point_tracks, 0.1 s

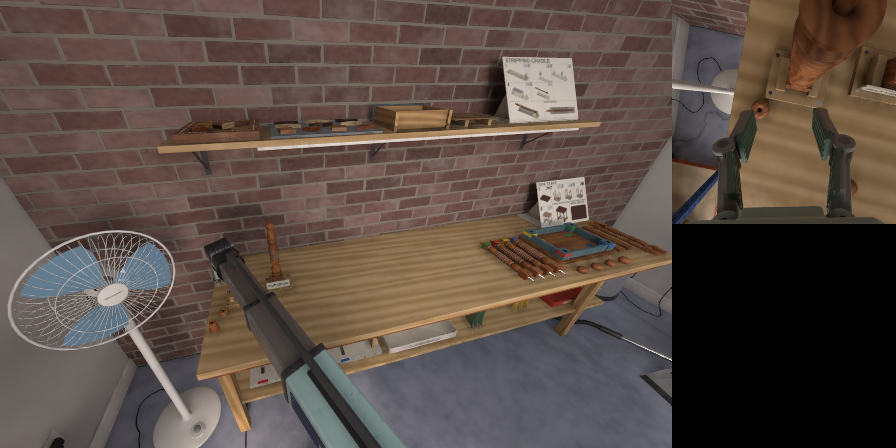R -424 219 993, -21 58 79, 88 -25 41, 57. Base. Camera 872, 0 -86 -51
0: (222.9, 265.1, 0.898)
1: (216.8, 282.0, 0.977)
2: (237.3, 275.4, 1.009)
base: (0.000, 0.000, 0.000)

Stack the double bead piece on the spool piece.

0: (215.6, 284.1, 0.906)
1: (211.7, 297.7, 0.991)
2: (232.4, 292.3, 1.016)
